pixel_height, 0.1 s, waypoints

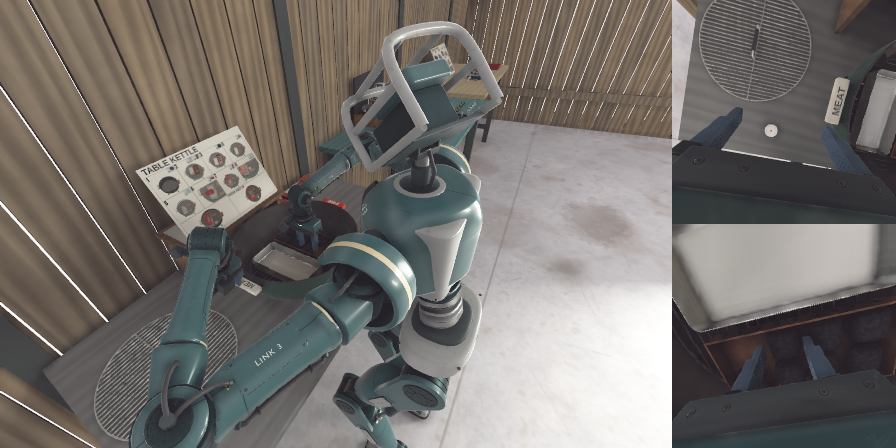R -148 711 810, 1 100 0, -84 1 55, 51. L -320 556 459, -26 95 16, 53 0 85, 110. Base. Camera 856, -4 61 79, 100 7 0

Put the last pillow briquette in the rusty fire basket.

R309235176500499501500 L218297300500500500500 B500500500
